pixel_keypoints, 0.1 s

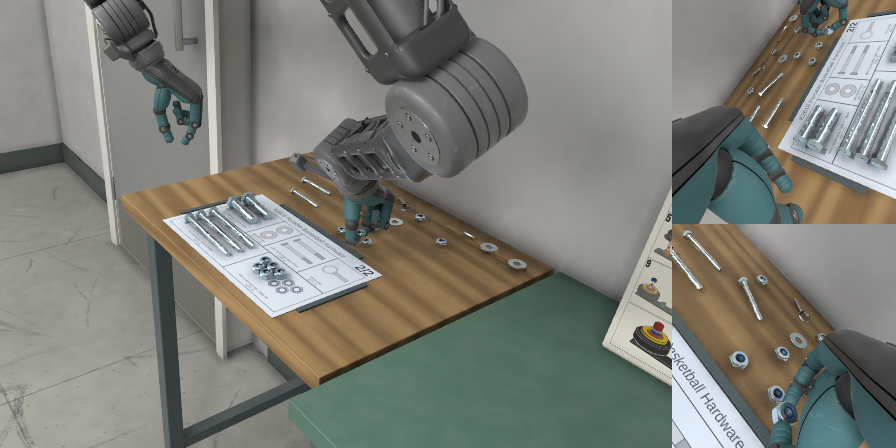R 43 29 1127, -6 89 46, 50 -37 78, 6, tips 18 31 106, 18 61 108, 7 44 64, -10 41 57. L -289 -159 1228, -15 88 45, -99 -10 -13, 4, tips 15 -33 124, 16 -61 126, 6 -44 74, -10 -40 66. Base. Camera 568, 5 -89 -46

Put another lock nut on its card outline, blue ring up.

R515432484507534488514527482t500504497i501493497m500501499r500500500 L345273500335367500349370500t500500500i500501500m500500500r500499499 B500500500
